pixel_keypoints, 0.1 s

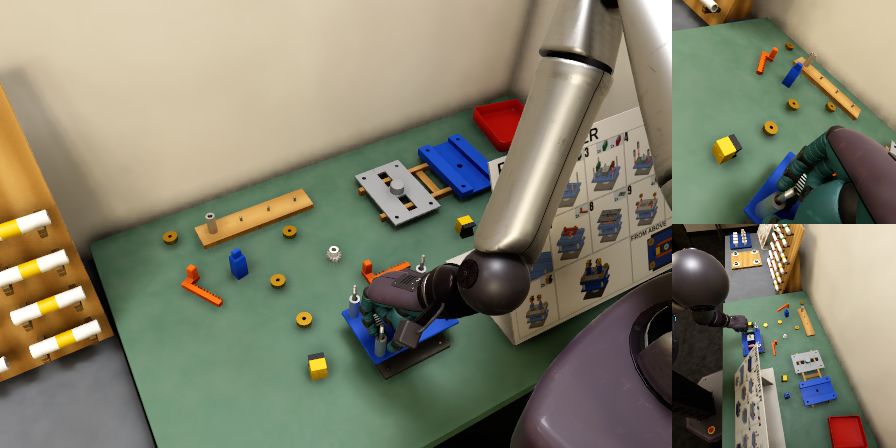R 66 158 828, -8 73 68, -69 -53 49, 11, tips 15 28 124, 15 66 125, 6 43 72, -10 41 63, -22 40 56. Camera 807, 0 -68 -73

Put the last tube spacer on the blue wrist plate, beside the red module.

R559560475556661476537637479t500496500i500502500m500500502r500500501l500500502
